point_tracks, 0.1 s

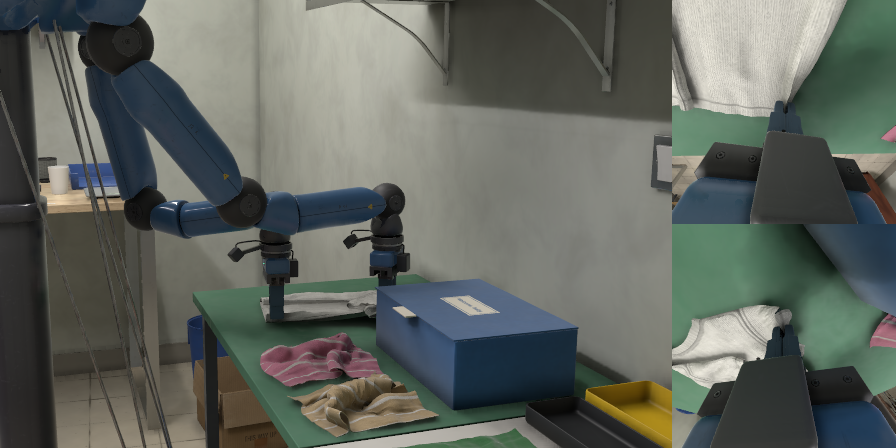R 109 173 1786, 1 99 16, -35 15 -93, 5. L -127 189 1806, 0 99 14, 17 14 -98, 4. Base. Camera 1334, 0 -98 -18
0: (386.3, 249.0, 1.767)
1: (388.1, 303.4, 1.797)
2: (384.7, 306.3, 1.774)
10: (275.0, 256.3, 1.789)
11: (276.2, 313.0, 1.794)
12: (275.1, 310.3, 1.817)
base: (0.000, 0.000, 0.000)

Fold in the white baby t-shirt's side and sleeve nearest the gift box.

0: (383.3, 239.9, 1.780)
1: (386.3, 294.5, 1.808)
2: (383.7, 297.2, 1.782)
10: (274.5, 252.1, 1.801)
11: (276.2, 308.8, 1.799)
12: (275.1, 306.9, 1.822)
